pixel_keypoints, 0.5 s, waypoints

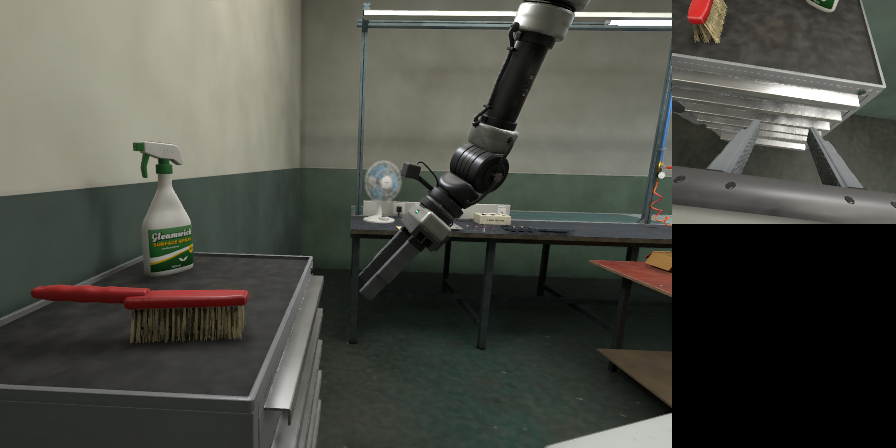R 58 106 643, -66 73 16, 5 -17 98, 73. Camera 313, 2 -99 -17

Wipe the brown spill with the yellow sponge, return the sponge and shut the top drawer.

done
